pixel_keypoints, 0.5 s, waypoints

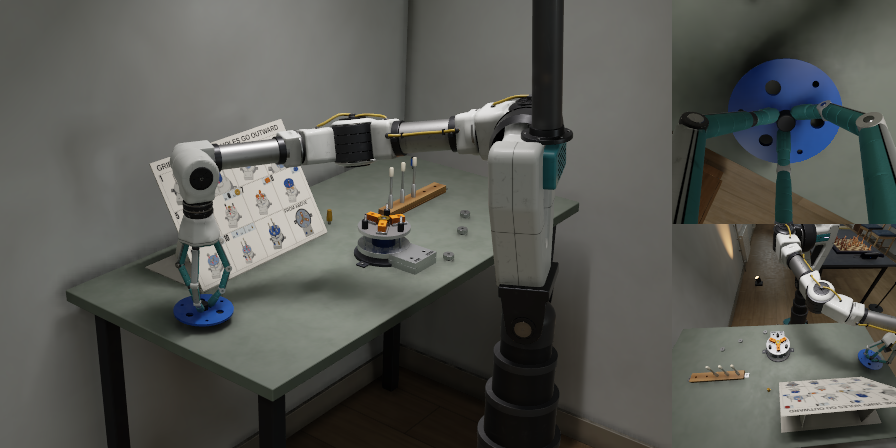R -276 165 2143, -1 91 41, 81 25 -54, 15, tips 0 -12 198, 13 7 199, -13 7 199. Base. Camera 1043, 1 -92 -40

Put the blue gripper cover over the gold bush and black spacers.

R414492529412568525419570530t500510497i484492494m514492494 B500500500
